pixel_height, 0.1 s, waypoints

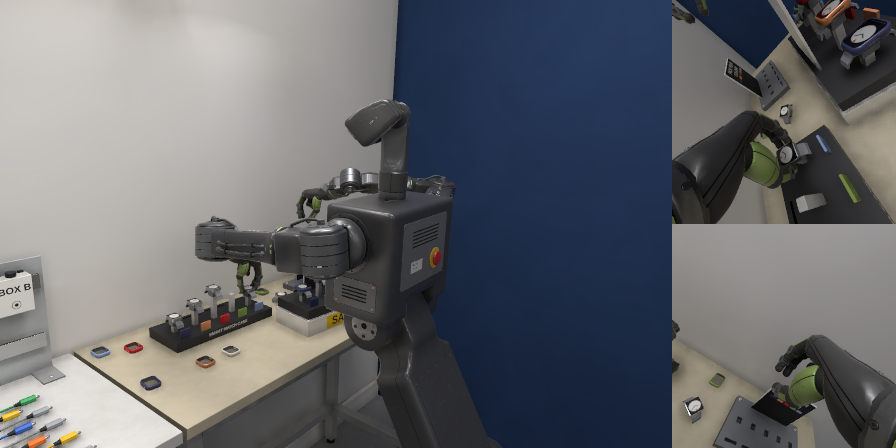R -92 370 1649, -30 93 22, -74 -37 56, 16, tips 15 31 125, 24 62 125, 6 62 125, -10 40 66, -22 39 59. L -259 566 1484, -5 100 7, -63 2 -78, 28, tips 15 -24 124, 24 -67 126, 6 -68 125, -10 -43 56, -22 -42 51. Base. Camera 657, 1 23 97, 100 -3 0

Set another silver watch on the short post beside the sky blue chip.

R304216286500500500501t500500500i501500500m500500500r500500500l500500500 L248288086500500500485t501487497i499508498m500505498r500500500l500500500 B500501500
